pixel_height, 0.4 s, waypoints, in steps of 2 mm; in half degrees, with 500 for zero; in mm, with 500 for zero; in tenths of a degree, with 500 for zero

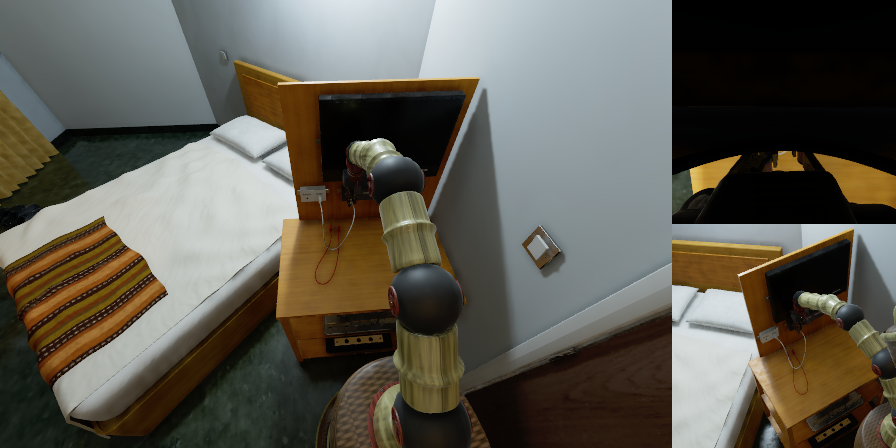R 72 781 822, -2 99 17, 99 0 13, 12. Base. Camera 1741, 0 75 66, 100 0 0

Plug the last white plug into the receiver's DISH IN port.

R351197481501500500488 B501500500
